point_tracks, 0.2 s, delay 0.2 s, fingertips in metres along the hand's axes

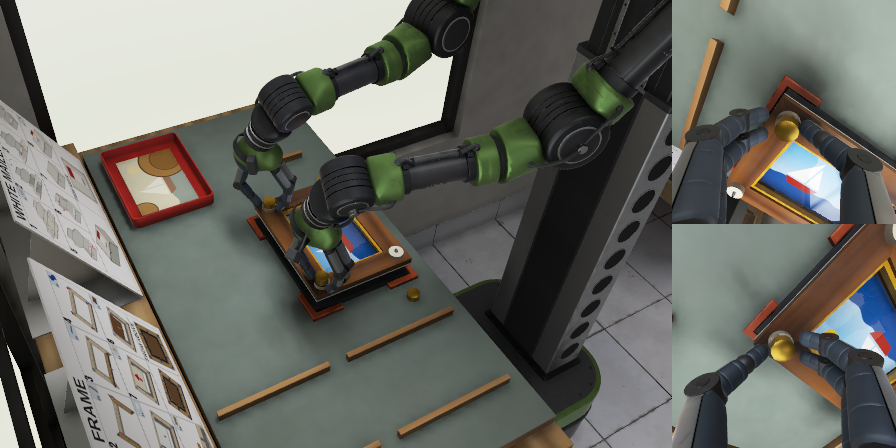R -130 -47 1347, 11 72 69, 98 4 -20, 31, tips 0 -25 145, 12 24 146, -12 23 146. L -24 92 1217, 8 76 65, -83 -30 46, 31, tips 0 25 146, 12 -24 147, -12 -23 147. Base. Camera 1886, 5 -70 -71
0: (256.3, 149.9, 1.265)
1: (255.1, 198.5, 1.352)
2: (280.6, 199.4, 1.342)
3 thumb: (0.000, -0.025, 0.145)
4 index: (0.012, 0.024, 0.146)
5 middle: (-0.012, 0.023, 0.146)
10: (314.4, 223.7, 1.140)
11: (309.5, 270.9, 1.229)
12: (333.6, 280.7, 1.205)
13 thumb: (0.000, 0.025, 0.146)
14 index: (0.012, -0.024, 0.147)
15 middle: (-0.012, -0.023, 0.147)
base: (0.000, 0.000, 0.000)

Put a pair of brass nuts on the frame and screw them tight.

0: (256.1, 152.9, 1.258)
1: (253.5, 203.1, 1.342)
2: (278.9, 194.7, 1.352)
3 thumb: (0.000, -0.025, 0.146)
10: (312.8, 226.9, 1.132)
11: (305.8, 275.4, 1.219)
12: (334.7, 274.4, 1.215)
13 thumb: (0.000, 0.024, 0.146)
15 middle: (-0.012, -0.023, 0.146)
